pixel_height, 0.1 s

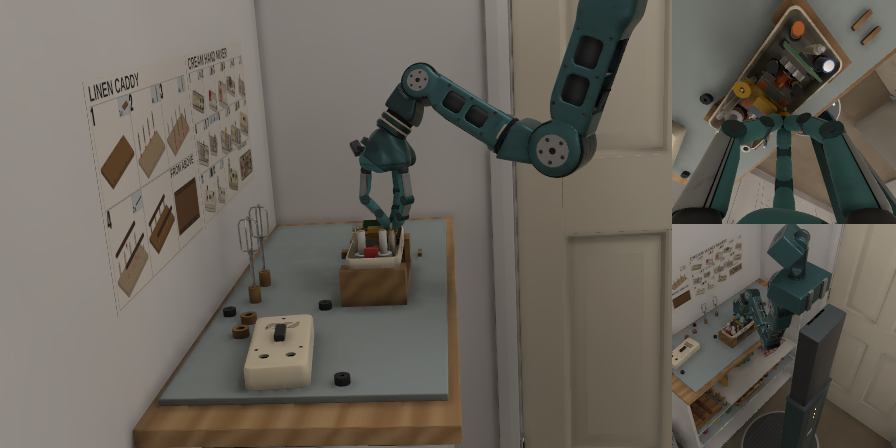R 69 392 1513, 1 100 0, 100 -1 10, 5, tips 0 -11 152, 8 4 150, -11 6 152. Base. Camera 527, -2 25 97, 100 8 0

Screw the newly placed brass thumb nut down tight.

R391218134500533500504t500499501i505503505m500500500 B500500500
